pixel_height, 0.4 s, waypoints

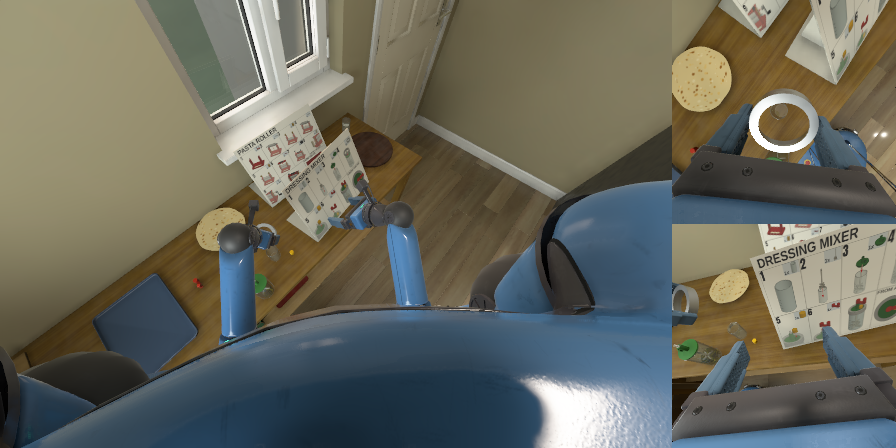R 22 648 389, -60 65 46, 64 5 76, 94. L -237 689 321, -2 89 45, 96 15 -25, 78. Base. Camera 956, 0 88 47, 100 0 0

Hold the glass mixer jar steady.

R320235240508477516500 L255260224470484495487 B500500500
